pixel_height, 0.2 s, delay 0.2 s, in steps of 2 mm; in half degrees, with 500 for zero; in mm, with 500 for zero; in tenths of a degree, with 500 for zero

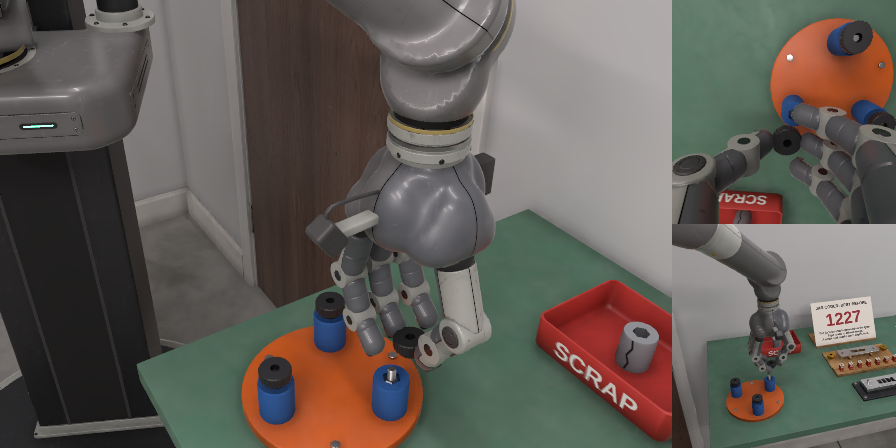R 68 405 439, 1 100 -1, -55 1 83, 25, tips 0 -22 175, 30 17 176, 0 26 179, -30 17 177. Base. Camera 1315, 0 56 83, 100 -1 0

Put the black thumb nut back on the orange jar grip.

R392342447500497501485t500506497i500500500m500490498r500500500 B500500500
